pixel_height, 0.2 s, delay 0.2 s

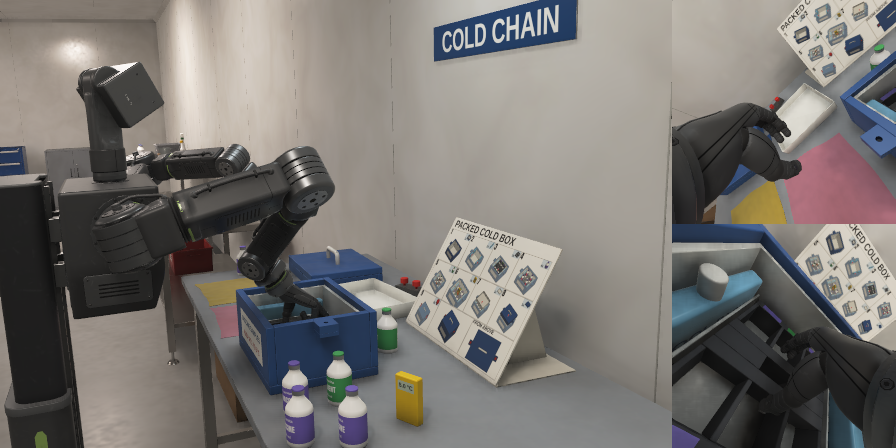R -92 493 1358, 0 100 -2, 94 1 33, 68, tips 13 -1 105, 20 79 106, 6 79 106, -8 34 56, -18 33 50. L -170 305 1620, 0 100 0, -94 0 -34, 34, tips 12 -16 104, 20 -62 105, 5 -63 105, -8 -34 55, -18 -33 50. Base. Camera 563, -1 18 98, 100 4 0

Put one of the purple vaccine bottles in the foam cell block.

R302310116500500500479t500509500i500493500m500493500r500500500l500500500 L274226258500500500501t500500500i500500500m500500500r500500500l500500500 B500500500
